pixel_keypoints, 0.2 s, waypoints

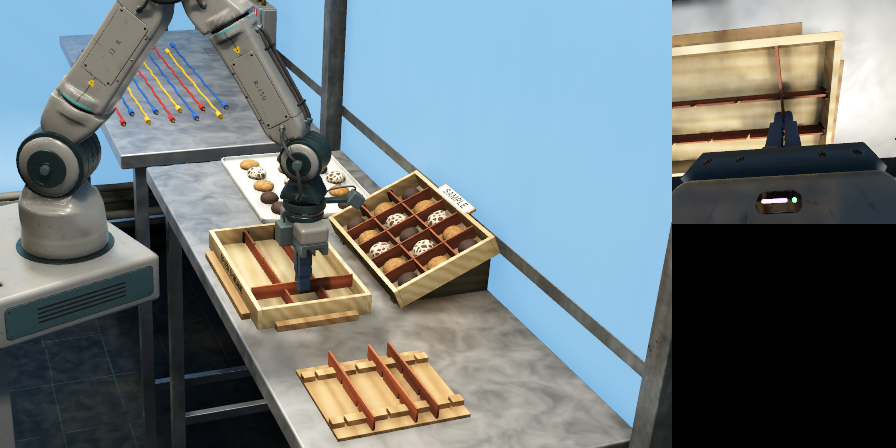R -56 97 1750, -3 91 41, 35 39 -85, 2. Base. Camera 1706, 4 -91 -41

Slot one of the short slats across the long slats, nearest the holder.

R467492501464587500467593503 B500500500
